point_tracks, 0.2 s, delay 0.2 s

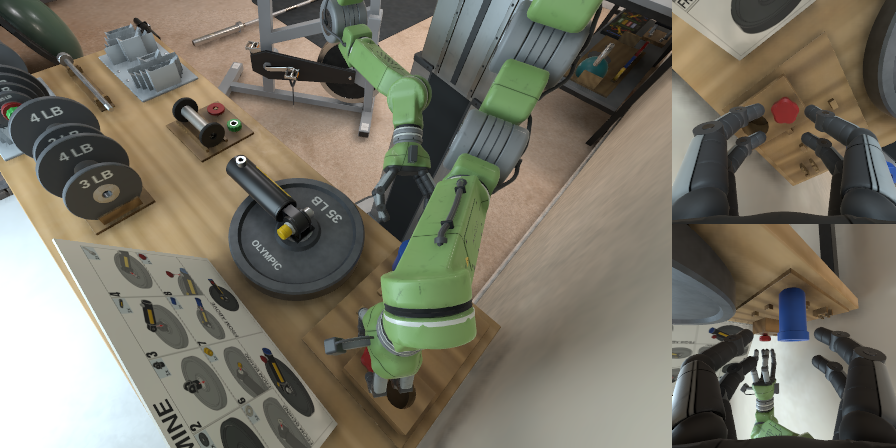R 142 -16 669, -5 100 -3, 100 5 5, 68, tips 18 -42 147, 18 42 147, -18 42 147, -18 -42 147. L 67 207 511, -7 53 84, -15 -84 52, 44, tips 18 30 146, 18 -30 147, -18 -29 147, -18 30 147. Base. Camera 653, 7 -53 -84
0: (405.8, 157.7, 0.673)
1: (382.4, 214.0, 0.667)
2: (424.1, 216.2, 0.671)
3: (0.018, -0.042, 0.147)
4: (0.018, 0.042, 0.147)
5: (-0.018, 0.042, 0.147)
6: (-0.018, -0.042, 0.147)
10: (394.0, 335.5, 0.410)
11: (372.8, 332.9, 0.528)
12: (381.5, 375.3, 0.495)
13: (0.018, 0.030, 0.146)
14: (0.018, -0.030, 0.147)
15: (-0.018, -0.029, 0.147)
16: (-0.018, 0.030, 0.147)
base: (0.000, 0.000, 0.000)

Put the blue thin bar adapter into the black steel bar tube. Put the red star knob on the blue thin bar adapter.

0: (410.9, 165.5, 0.668)
1: (388.2, 222.5, 0.661)
2: (429.9, 224.2, 0.666)
10: (394.0, 335.3, 0.410)
11: (372.8, 332.8, 0.528)
12: (381.4, 375.1, 0.495)
15: (-0.018, -0.030, 0.147)
16: (-0.018, 0.030, 0.146)
